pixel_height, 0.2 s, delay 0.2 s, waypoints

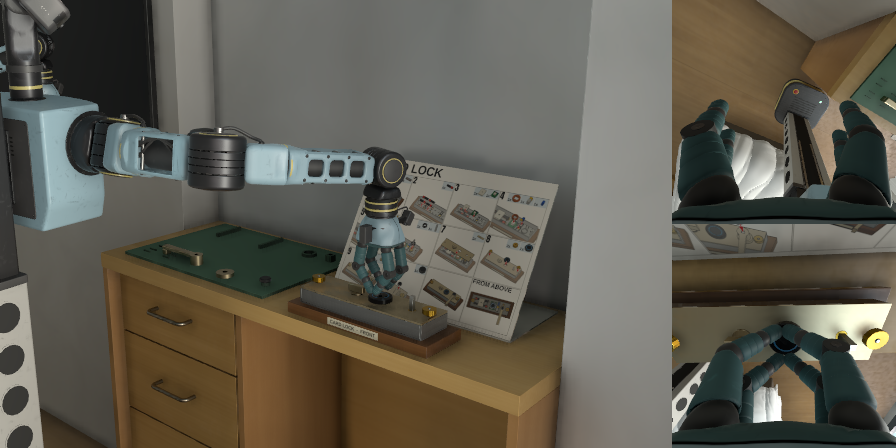R 82 528 1450, 0 100 0, 75 0 -66, 0, tips 18 -9 130, 19 6 130, -19 7 131, -19 -7 130. L -701 356 1998, 0 100 0, 98 0 -21, 112, tips 19 66 131, 19 -66 131, -19 -66 131, -19 66 131. Base. Camera 613, 0 27 96, 100 0 0

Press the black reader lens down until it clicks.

R379284085500500499545t500479501i500525501m500524501r500476501 L044138256499501500500 B500500500
